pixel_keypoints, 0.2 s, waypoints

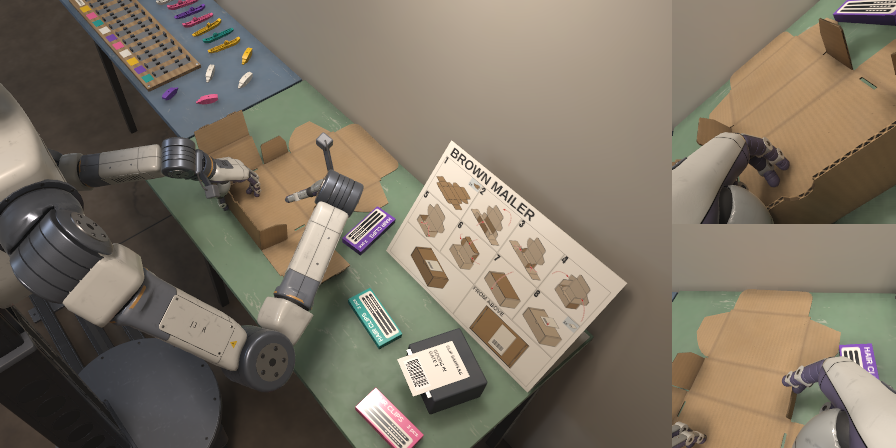R -52 -64 1298, -66 13 74, 71 -19 67, 96, tips 15 -12 123, 23 104 125, 7 105 126, -10 40 66, -21 39 59. L -233 -60 1440, 1 60 80, -81 47 -35, 60, tips 15 -11 124, 24 -92 125, 6 -81 124, -10 -42 59, -21 -40 54. Base. Camera 1927, 0 -59 -81

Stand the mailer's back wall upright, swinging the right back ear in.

R515440505460458508494448501t500511501i500491500m500491499r500500501l500500500 L398420515390479513414462512t500495500i499508501m501501501r500500500l500500499 B500500500
